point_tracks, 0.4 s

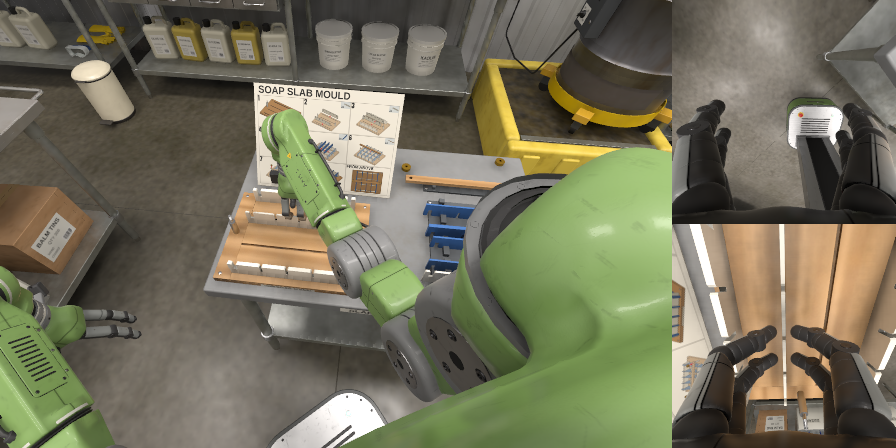R -100 -38 845, 0 58 82, -11 81 -57, 14, tips 19 -15 147, 18 15 146, -18 15 147, -18 -16 146. L -468 237 611, 0 57 82, 84 -45 31, 126, tips 18 74 147, 18 -74 147, -18 -74 147, -18 74 147. Base. Head -33 55. Camera 766, 0 -57 -82
0: (292.1, 177.1, 0.747)
1: (298.5, 203.6, 0.855)
2: (296.2, 213.7, 0.835)
3: (0.019, -0.015, 0.147)
4: (0.018, 0.015, 0.146)
5: (-0.018, 0.015, 0.147)
6: (-0.018, -0.016, 0.146)
10: (44.2, 327.8, 0.513)
11: (130.6, 325.7, 0.634)
12: (48.5, 369.2, 0.588)
13: (0.018, 0.074, 0.147)
14: (0.018, -0.074, 0.147)
15: (-0.018, -0.074, 0.147)
16: (-0.018, 0.074, 0.147)
base: (0.000, 0.000, 0.000)
head: (-0.579, 0.964)

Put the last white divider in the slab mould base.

0: (325.2, 173.6, 0.719)
1: (327.5, 201.4, 0.826)
2: (325.8, 211.9, 0.807)
5: (-0.018, 0.016, 0.146)
10: (44.1, 328.1, 0.512)
11: (130.5, 325.8, 0.634)
12: (48.4, 369.3, 0.588)
